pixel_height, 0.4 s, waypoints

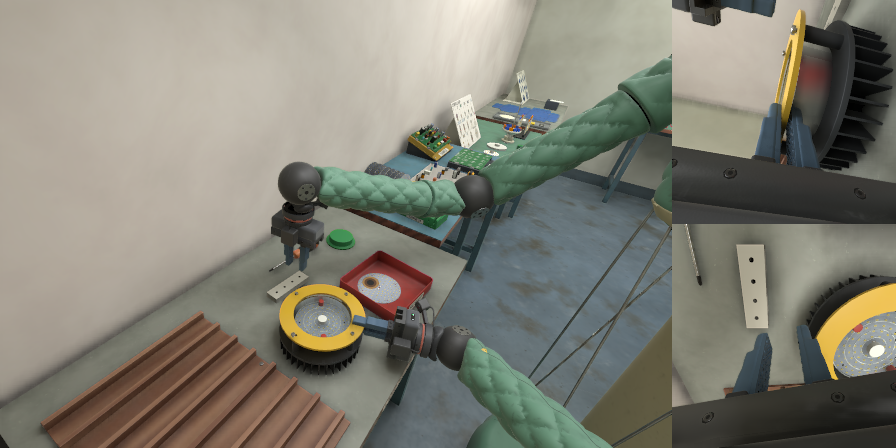R -45 529 654, 0 100 1, 90 1 -43, 27. L 102 577 521, -97 1 24, 1 100 0, 7. Base. Camera 658, 5 53 84, 100 -9 0

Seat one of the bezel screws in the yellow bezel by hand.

R294294125500485500496 L357322082500499500493 B500500500
